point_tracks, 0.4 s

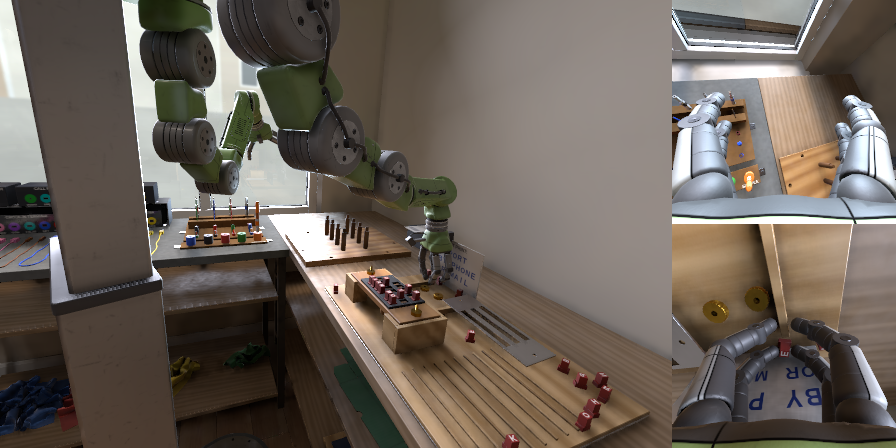R 290 156 926, 5 95 30, -24 -28 93, 15, tips 18 -15 147, 18 16 147, -18 16 147, -18 -15 147. L -276 -297 1255, 6 38 92, 98 -22 2, 126, tips 18 74 147, 18 -74 147, -18 -74 147, -18 74 147. Base. Camera 425, 5 -96 -27
0: (435.0, 237.7, 0.890)
1: (436.4, 278.4, 0.910)
2: (430.2, 273.2, 0.942)
3: (0.018, -0.015, 0.147)
4: (0.018, 0.016, 0.147)
5: (-0.018, 0.016, 0.147)
6: (-0.018, -0.015, 0.147)
10: (257.5, 129.1, 1.145)
11: (284.1, 145.0, 1.257)
12: (248.3, 152.8, 1.253)
13: (0.018, 0.074, 0.147)
14: (0.018, -0.074, 0.147)
15: (-0.018, -0.074, 0.147)
16: (-0.018, 0.074, 0.147)
base: (0.000, 0.000, 0.000)

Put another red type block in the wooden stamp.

0: (435.2, 237.8, 0.890)
1: (435.8, 277.9, 0.914)
2: (431.0, 273.9, 0.939)
3: (0.018, -0.010, 0.146)
4: (0.018, 0.011, 0.146)
5: (-0.018, 0.010, 0.146)
6: (-0.018, -0.010, 0.146)
10: (257.5, 129.2, 1.145)
11: (284.1, 145.0, 1.257)
12: (248.3, 152.8, 1.254)
